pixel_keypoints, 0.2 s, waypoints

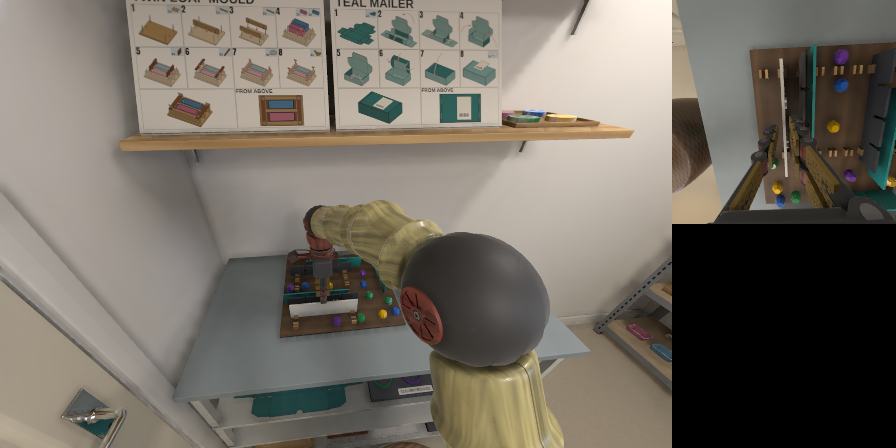R -39 224 738, -1 83 55, -11 -55 83, 18. Base. Camera 706, 0 -83 -56

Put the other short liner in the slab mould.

R486568513 B500500500
